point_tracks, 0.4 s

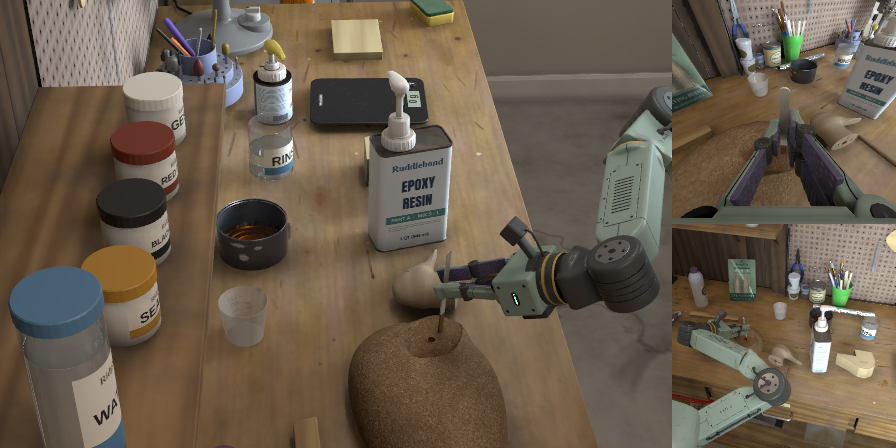R 150 82 1464, -75 9 65, 54 -49 69, 8. Base. Camera 1980, 0 -81 -59
0: (528.9, 279.8, 1.386)
1: (444.6, 291.2, 1.455)
2: (454.7, 279.7, 1.474)
base: (0.000, 0.000, 0.000)

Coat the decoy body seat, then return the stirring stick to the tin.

0: (511.5, 279.4, 1.389)
1: (429.6, 288.7, 1.461)
2: (436.9, 280.6, 1.474)
